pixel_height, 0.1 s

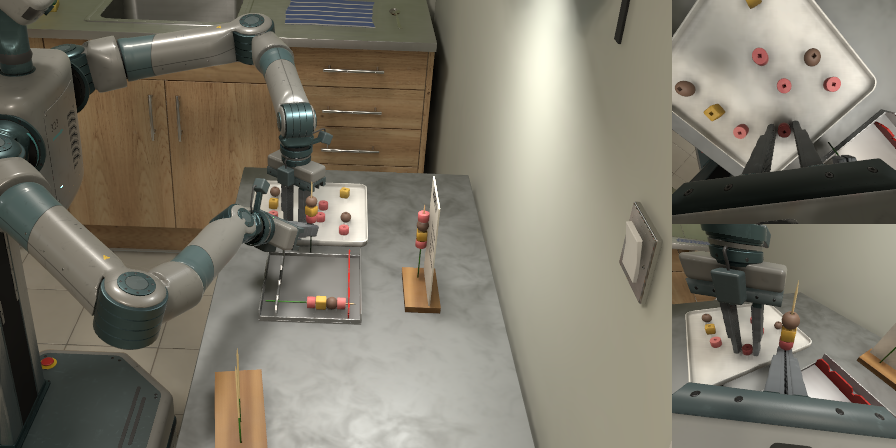R -26 944 1545, 56 43 71, 79 0 -62, 2. L -61 987 1630, 0 100 0, 79 0 -62, 32. Base. Camera 1005, 2 51 86, 100 -3 0

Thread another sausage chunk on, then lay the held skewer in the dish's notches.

R309230058500500501498 L295225017500500500488 B500500500
